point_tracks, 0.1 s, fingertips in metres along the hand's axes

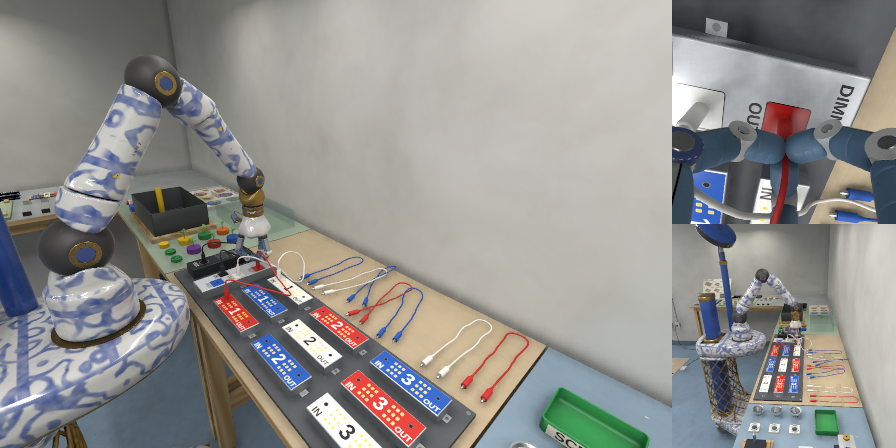R -239 109 984, -2 92 38, 91 -13 38, 2, tips 0 -8 132, 8 5 133, -8 5 133. Base. Camera 538, 1 -93 -37
0: (253.3, 222.4, 0.939)
1: (252.5, 259.7, 0.980)
2: (259.8, 258.4, 0.988)
3 thumb: (0.000, -0.008, 0.132)
4 index: (0.008, 0.005, 0.133)
5 middle: (-0.008, 0.005, 0.133)
base: (0.000, 0.000, 0.000)

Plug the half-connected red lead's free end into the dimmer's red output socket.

0: (253.6, 227.5, 0.945)
1: (252.9, 264.2, 0.987)
2: (259.6, 263.0, 0.994)
3 thumb: (0.000, 0.003, 0.125)
4 index: (-0.008, -0.004, 0.120)
5 middle: (0.007, -0.003, 0.121)
